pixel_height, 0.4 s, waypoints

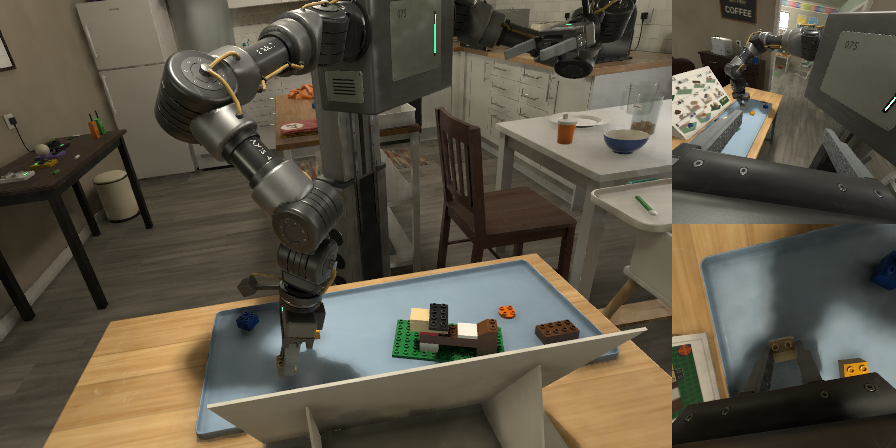R -138 529 537, -29 95 -6, -19 0 98, 31. L 401 130 973, -94 22 -26, -25 6 97, 110. Camera 568, -5 46 89, 99 10 0

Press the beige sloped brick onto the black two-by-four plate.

R295335089499452497491 L526053438
